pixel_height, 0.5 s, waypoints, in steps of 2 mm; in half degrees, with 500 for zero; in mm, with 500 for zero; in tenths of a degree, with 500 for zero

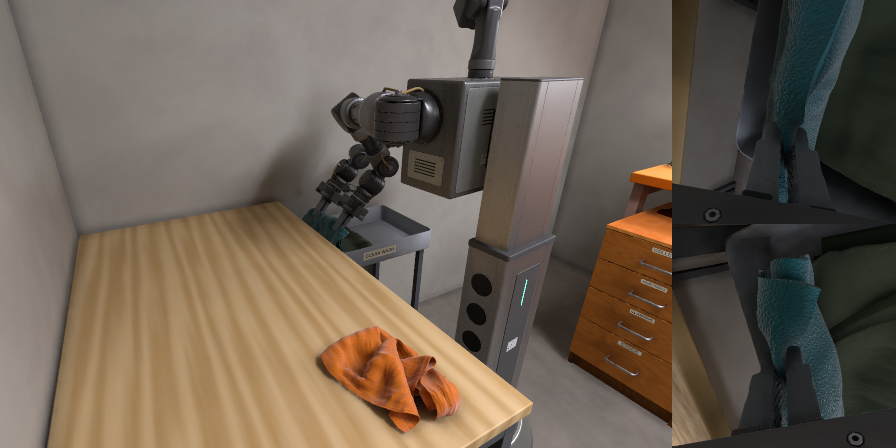R -77 552 1406, -57 78 -28, 68 63 38, 6. L 5 552 1265, -60 77 -19, 68 63 38, 7. Base. Camera 1320, 0 39 92, 100 0 0

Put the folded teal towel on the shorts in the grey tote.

R327217369501500498498 L347231369501500498498
